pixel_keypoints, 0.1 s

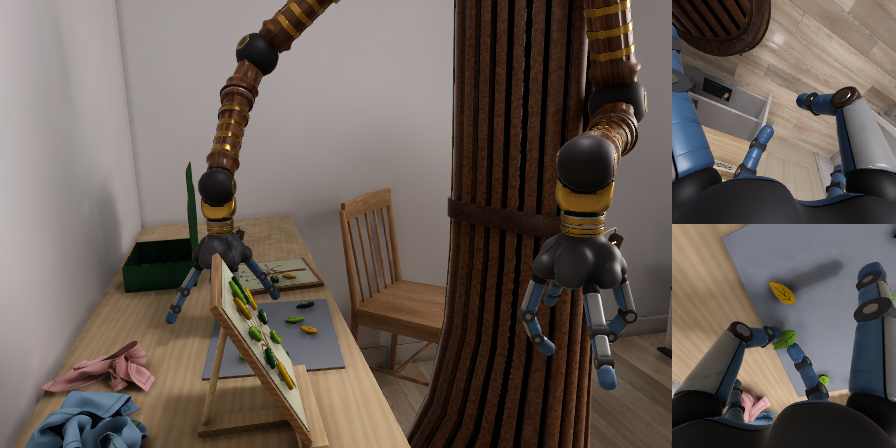R -253 192 1326, 3 97 23, 54 18 -82, 19, tips 0 -19 179, 125 0 173, 0 20 178, -129 0 171. L 370 187 892, 3 97 23, 99 -1 -11, 56, tips 0 38 179, 146 0 157, 0 -38 179, -146 0 158. Base. Camera 545, -3 -97 -23

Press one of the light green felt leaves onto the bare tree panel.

R390522517391594512396598522t500507496i500500500m500489494r506500503 L740567500758677501711676500t500500500i500500500m500500500r500500500 B500500500
